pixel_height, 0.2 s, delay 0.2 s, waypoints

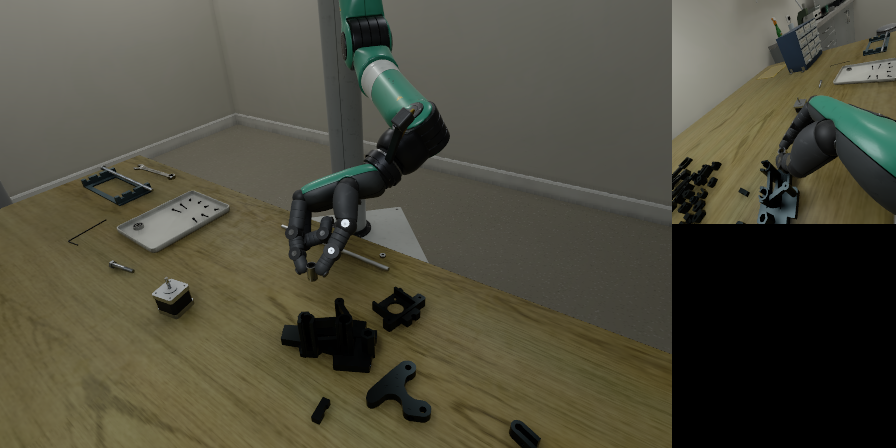R -57 358 464, -21 58 -79, -95 5 29, 0, tips 21 44 153, 24 74 155, 9 55 79. Camera 467, -4 54 84, 100 7 0

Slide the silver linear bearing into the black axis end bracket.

R308270110498500485500t501511496i502489497m500500500
